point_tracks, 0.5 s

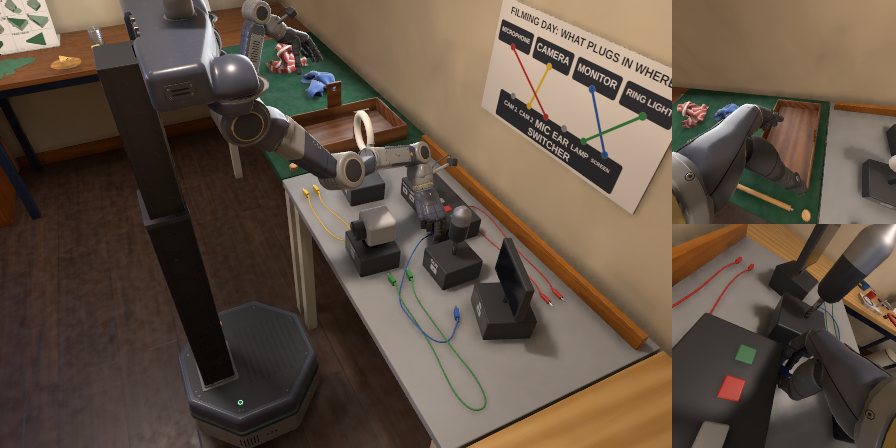R 299 21 1423, 15 73 67, 23 63 -74, 13, tips 10 34 123, 22 61 125, 2 63 124, -10 43 56, -22 42 51. L -87 -522 1562, 38 82 44, -51 58 -63, 96, tips 15 12 123, 21 -106 124, 4 -106 125, -13 -107 122, -28 -104 102. Base. Camera 1011, -1 -75 -67
0: (434.9, 199.3, 1.343)
1: (433.2, 226.5, 1.435)
2: (437.5, 233.7, 1.410)
3: (0.010, 0.034, 0.123)
4: (0.022, 0.061, 0.125)
5: (0.002, 0.063, 0.124)
6: (-0.010, 0.043, 0.056)
7: (-0.022, 0.042, 0.051)
10: (293.1, 26.8, 1.510)
11: (298.3, 70.0, 1.526)
12: (317.8, 57.0, 1.599)
13: (0.015, 0.012, 0.123)
14: (0.021, -0.106, 0.124)
15: (0.004, -0.106, 0.125)
16: (-0.013, -0.107, 0.122)
17: (-0.028, -0.104, 0.102)
base: (0.000, 0.000, 0.000)

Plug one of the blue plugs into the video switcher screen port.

0: (435.4, 199.5, 1.343)
1: (433.3, 226.0, 1.437)
2: (438.3, 234.3, 1.409)
3: (0.010, 0.030, 0.123)
4: (0.021, 0.064, 0.125)
5: (0.003, 0.066, 0.125)
7: (-0.021, 0.041, 0.051)
10: (293.3, 26.8, 1.510)
11: (298.5, 70.1, 1.526)
12: (318.0, 57.1, 1.600)
